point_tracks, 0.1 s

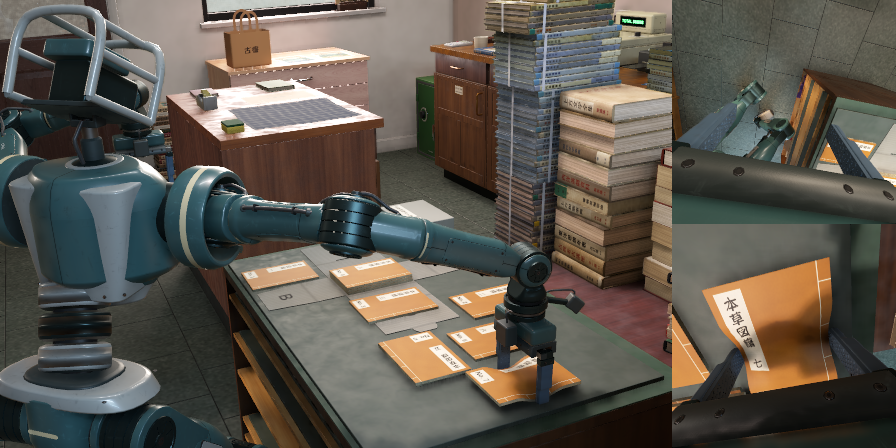R 313 260 1301, 4 94 34, 36 30 -88, 103. L -442 -90 1792, 5 94 34, 93 -16 32, 110. Base. Camera 726, -5 -94 -34
0: (524.0, 313.7, 1.261)
1: (501.1, 361.3, 1.355)
2: (543.2, 396.3, 1.247)
10: (136.7, 133.2, 1.752)
11: (171.9, 179.8, 1.813)
12: (115.0, 188.1, 1.772)
base: (0.000, 0.000, 0.000)

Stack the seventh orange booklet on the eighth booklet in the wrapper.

0: (523.9, 313.7, 1.261)
1: (501.2, 361.4, 1.355)
2: (542.9, 396.1, 1.247)
